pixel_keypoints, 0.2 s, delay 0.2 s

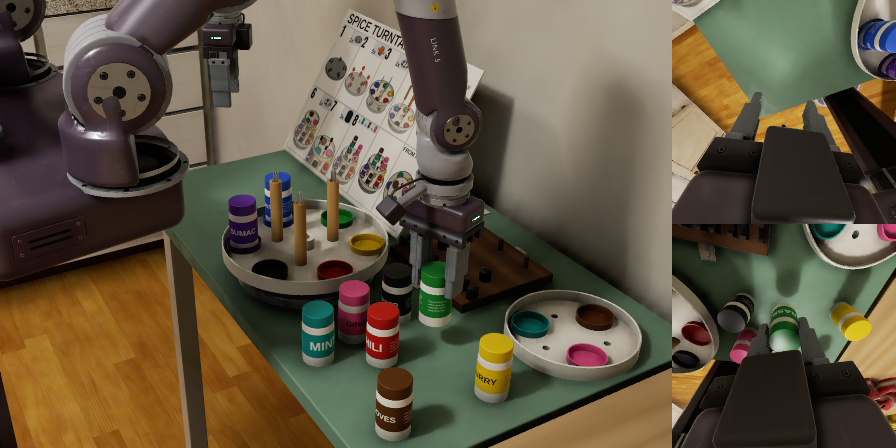R 131 72 1113, 0 88 48, 76 31 -57, 41. L -183 -221 1440, 0 87 49, -8 48 -87, 60. Base. Camera 704, 0 -88 -48

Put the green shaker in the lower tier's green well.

R583350513562467510595487514 L386197500 B500500500
